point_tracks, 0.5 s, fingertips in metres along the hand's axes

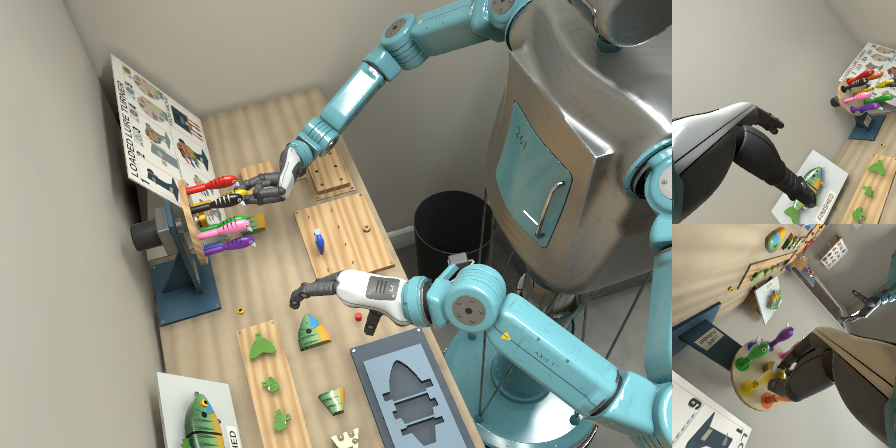R -193 -63 1357, -96 24 -15, 28 67 -69, 5, tips 17 32 125, 17 59 126, 6 45 63. L -1 128 949, -44 48 76, 87 43 23, 96, tips 15 12 123, 21 -106 124, 4 -106 125. Base. Camera 1182, -8 -62 -78
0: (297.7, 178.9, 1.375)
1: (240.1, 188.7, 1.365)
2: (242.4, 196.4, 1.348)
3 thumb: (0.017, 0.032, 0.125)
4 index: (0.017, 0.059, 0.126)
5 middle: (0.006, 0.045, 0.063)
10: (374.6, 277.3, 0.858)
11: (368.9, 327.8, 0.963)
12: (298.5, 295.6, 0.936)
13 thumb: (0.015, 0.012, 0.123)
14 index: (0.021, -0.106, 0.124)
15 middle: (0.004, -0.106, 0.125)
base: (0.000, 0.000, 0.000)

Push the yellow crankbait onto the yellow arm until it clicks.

0: (293.0, 179.9, 1.374)
1: (235.6, 190.4, 1.362)
2: (237.4, 196.7, 1.349)
3 thumb: (0.018, 0.046, 0.120)
4 index: (0.019, 0.045, 0.120)
